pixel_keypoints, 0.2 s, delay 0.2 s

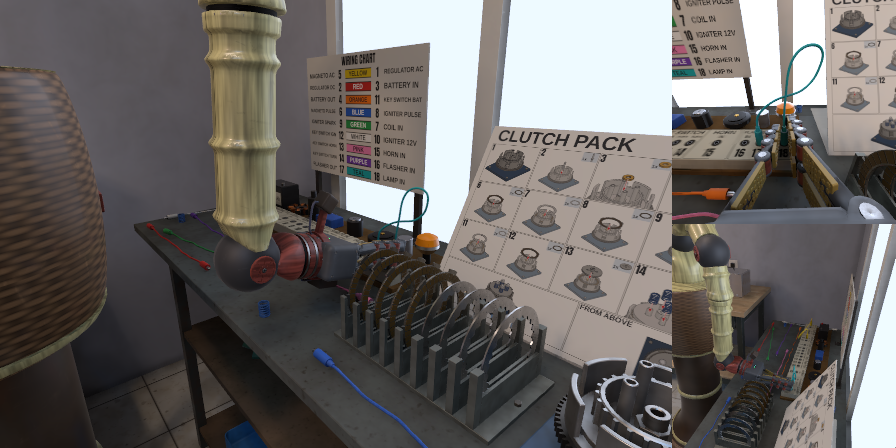R 93 47 705, 74 1 67, 66 22 -72, 11. Camera 330, -3 -95 -31

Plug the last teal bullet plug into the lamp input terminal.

R502543499543533507562545491
